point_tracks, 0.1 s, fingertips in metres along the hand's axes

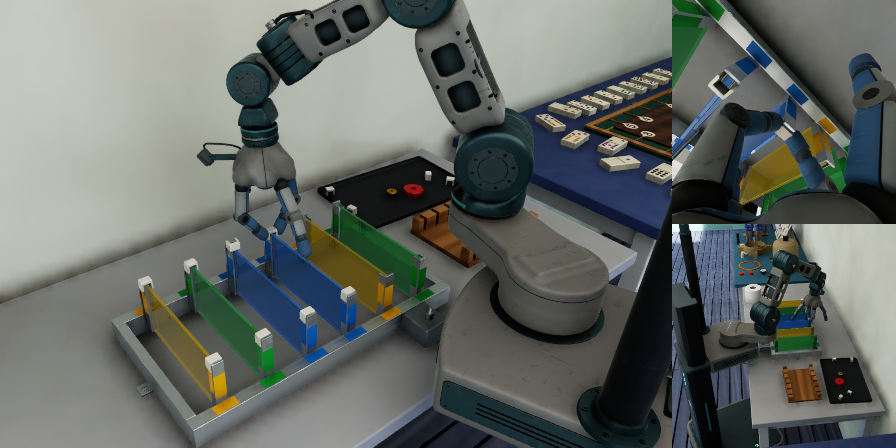R -114 8 1063, 5 89 46, 76 -33 55, 11, tips 0 -15 156, 98 0 156, 0 15 157, -98 0 156. Base. Camera 692, 2 -84 -54
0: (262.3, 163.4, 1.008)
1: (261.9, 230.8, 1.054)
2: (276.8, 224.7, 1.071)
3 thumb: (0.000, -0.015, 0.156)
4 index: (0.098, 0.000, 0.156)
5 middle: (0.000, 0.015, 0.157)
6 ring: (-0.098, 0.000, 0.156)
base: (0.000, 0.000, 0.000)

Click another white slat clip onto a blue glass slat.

0: (262.4, 166.1, 1.010)
1: (264.7, 232.1, 1.060)
2: (274.3, 228.2, 1.071)
3 thumb: (0.000, 0.007, 0.142)
4 index: (0.097, 0.000, 0.156)
5 middle: (0.000, -0.022, 0.129)
6 ring: (-0.097, 0.000, 0.156)
